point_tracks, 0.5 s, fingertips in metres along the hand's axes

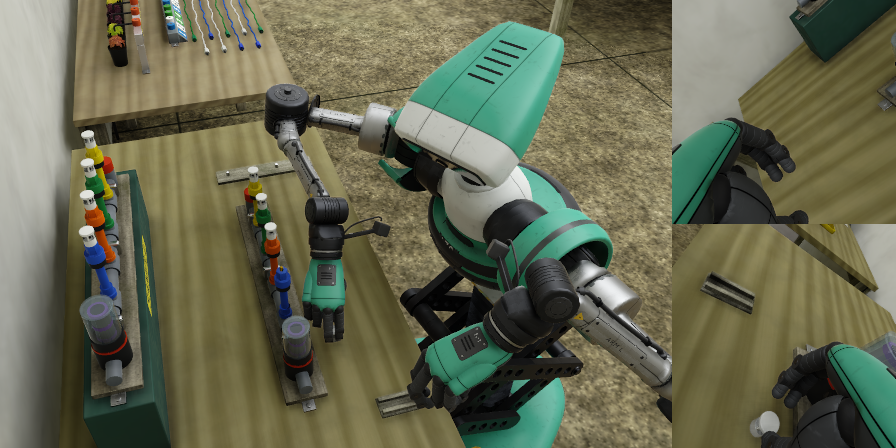R -3 192 1224, 1 77 64, -3 64 -77, 30, tips 15 25 124, 24 70 125, 6 69 126, -10 40 66, -22 39 60. L 149 229 881, 1 74 67, 97 -16 16, 35, tips 15 -22 124, 24 -72 125, 6 -72 125, -10 -40 66, -22 -39 59. Base. Camera 1001, -1 -75 -67
0: (332.6, 279.2, 1.147)
1: (333.6, 314.4, 1.243)
2: (332.8, 334.3, 1.205)
3 thumb: (0.015, 0.025, 0.124)
4 index: (0.024, 0.070, 0.125)
5 middle: (0.006, 0.069, 0.126)
6 ring: (-0.010, 0.040, 0.066)
7 little: (-0.022, 0.039, 0.060)
10: (454.3, 335.2, 0.801)
11: (463.3, 386.3, 0.885)
12: (425.0, 394.4, 0.876)
13 thumb: (0.015, -0.022, 0.124)
14 index: (0.024, -0.072, 0.125)
15 middle: (0.006, -0.072, 0.125)
16 ring: (-0.010, -0.040, 0.066)
17 little: (-0.022, -0.039, 0.059)
base: (0.000, 0.000, 0.000)

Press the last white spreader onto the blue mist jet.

0: (332.7, 288.6, 1.164)
1: (333.6, 325.6, 1.254)
2: (333.1, 339.3, 1.228)
3 thumb: (0.015, 0.033, 0.124)
4 index: (0.024, 0.063, 0.125)
5 middle: (0.006, 0.059, 0.126)
7 little: (-0.021, 0.039, 0.060)
10: (454.1, 335.2, 0.801)
11: (463.2, 386.2, 0.885)
12: (424.7, 394.4, 0.876)
13 thumb: (0.015, -0.021, 0.124)
14 index: (0.024, -0.073, 0.125)
15 middle: (0.006, -0.072, 0.126)
16 ring: (-0.010, -0.040, 0.065)
17 little: (-0.021, -0.039, 0.059)
